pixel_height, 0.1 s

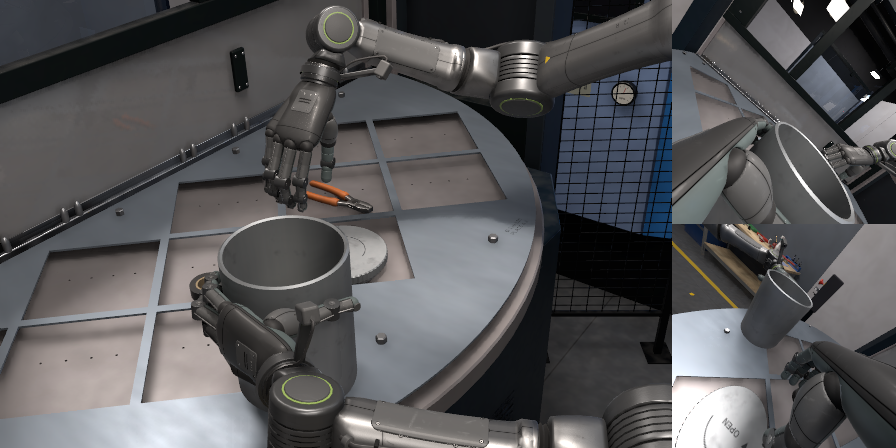R -75 595 1070, -4 100 2, -47 0 -88, 76, tips 17 9 148, 25 103 149, 5 103 149, -15 103 145, -33 106 130. L -100 570 765, 32 18 93, 94 0 -33, 114, tips 18 35 133, 25 -147 133, 5 -146 134, -15 -143 133, -34 -139 110. Camera 758, -3 53 85, 100 6 0

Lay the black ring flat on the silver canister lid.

R281192165500524501504t500498500i500502500m500502500r500502500l500502500 L285288188500500500500t499499500i500503501m501502500r501502501
